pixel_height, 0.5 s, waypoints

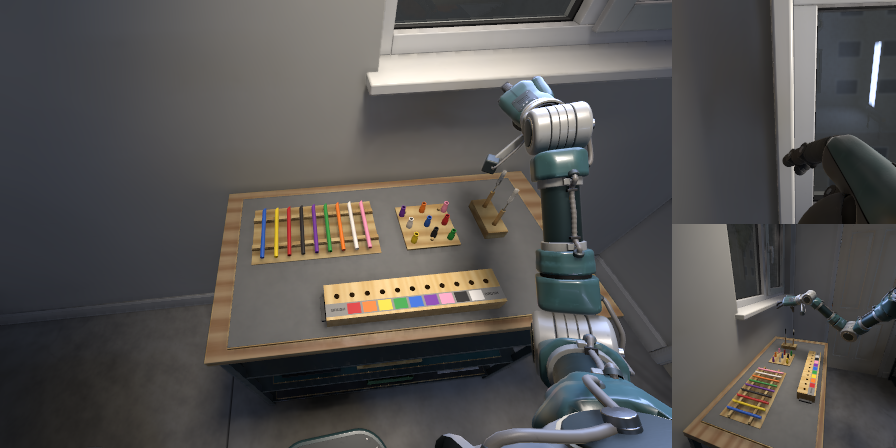R 399 369 575, 64 59 49, -42 -27 87, 96, tips 15 -12 123, 23 106 124, 6 106 125, -10 40 66, -21 39 60. Base. Head -10 52. Camera 716, 0 79 61, 100 0 0

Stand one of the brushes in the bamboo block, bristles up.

R541167252489544582500t500500500i500500500m500500500r500500500l500500500 B500500500
